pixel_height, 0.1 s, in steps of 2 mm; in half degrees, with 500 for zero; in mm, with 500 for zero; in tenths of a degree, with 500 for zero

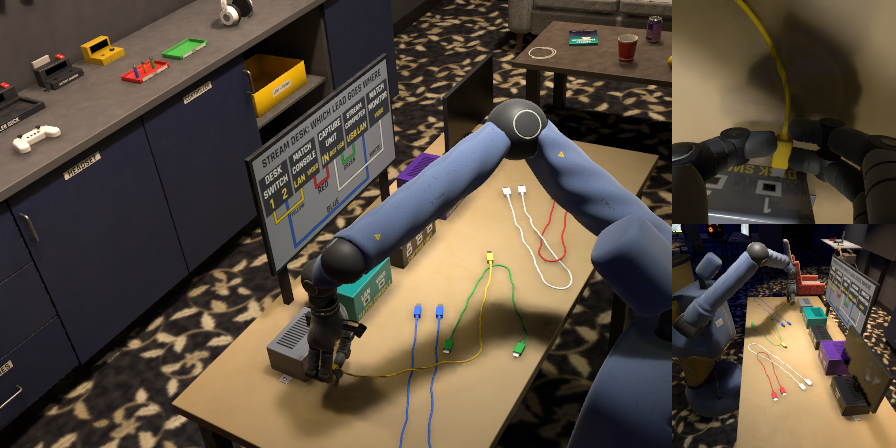R -157 1189 1162, -1 100 1, -48 0 -88, 8, tips 0 -17 158, 15 12 159, -15 14 160. Base. Camera 2022, -7 57 82, 99 13 0

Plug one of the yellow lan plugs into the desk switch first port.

R334368417500499499492t500514491i500490495m500486493 B500500500
